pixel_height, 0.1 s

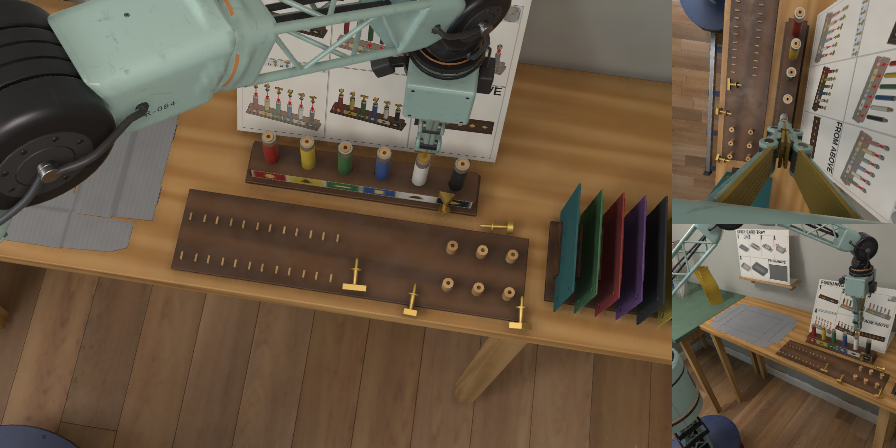R 126 1102 538, 1 100 0, 15 0 99, 0. Base. Camera 1278, 0 94 35, 100 0 0

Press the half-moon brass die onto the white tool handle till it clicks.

R427139172500500500501
